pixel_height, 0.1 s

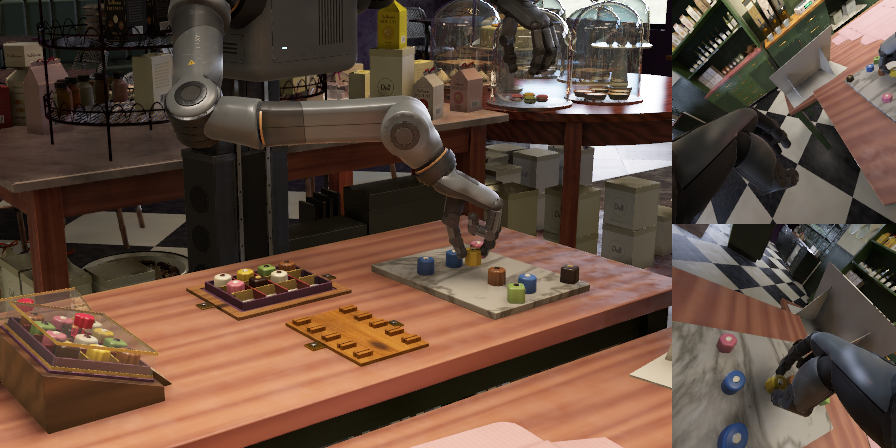R 210 449 1469, 2 100 0, 100 -2 0, 9, tips 16 28 123, 25 63 124, 6 44 66, -13 41 59. L 355 216 1888, 0 100 0, -72 0 70, 32, tips 17 -23 124, 26 -71 125, 6 -71 124, -15 -72 121. Camera 506, 0 27 96, 100 1 0

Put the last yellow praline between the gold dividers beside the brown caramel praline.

R455237076500505500491t501506499i499495498m500500499r500500500 L523065291500500500500t500500500i500500500m500500500r500500500
